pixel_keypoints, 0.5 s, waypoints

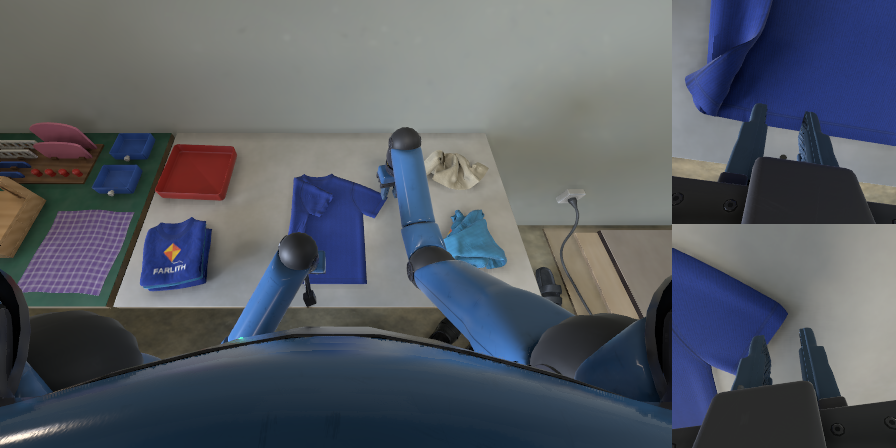R 171 -97 884, 0 47 88, 98 -17 9, 28. L -72 121 752, 0 31 95, 100 0 0, 30. Base. Camera 784, 0 -47 -88

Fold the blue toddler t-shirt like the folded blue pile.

R559418500545455500559452500 L457556467475564474453564474 B500500500
